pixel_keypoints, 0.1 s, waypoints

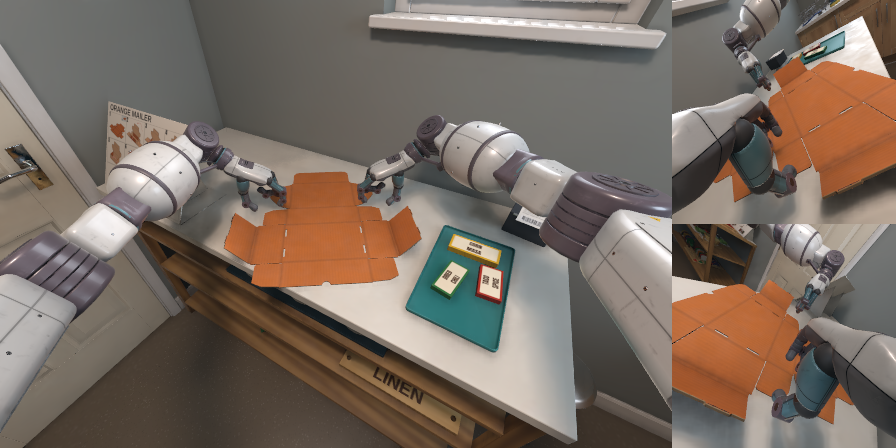R 127 -72 875, -16 75 64, -98 -8 -15, 38, tips 22 18 143, 23 98 145, 8 54 93. L -210 -56 856, 16 73 66, -98 16 6, 38, tips 23 -18 143, 22 -99 145, 8 -54 93. Base. Head -2 42. Camera 1465, 0 -75 -67

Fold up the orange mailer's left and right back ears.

R547419520545468519527465519t500500501i500500500m500500500 L421425520424476519444470519t500500500m500500500 B501500500 E500502
